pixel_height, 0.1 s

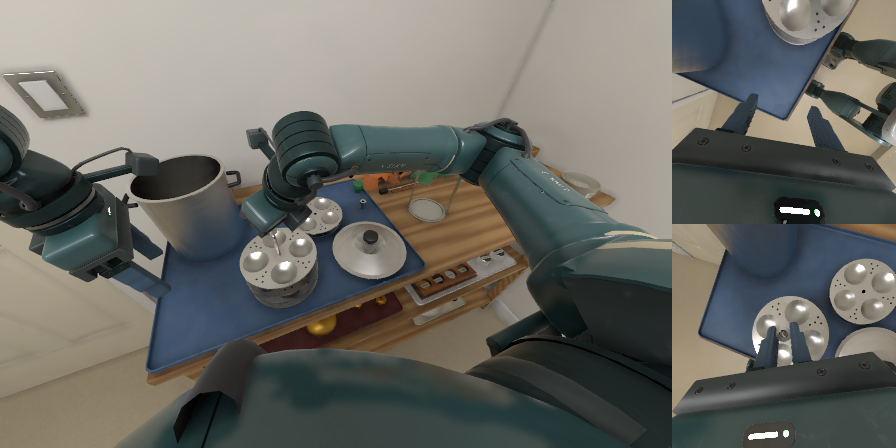R -121 290 292, -42 85 32, 59 -1 81, 17. L -268 280 189, 12 99 9, 59 0 -81, 70. Base. Camera 478, 0 70 71, 100 0 0

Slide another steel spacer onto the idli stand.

R270226180500500500483 B500500500
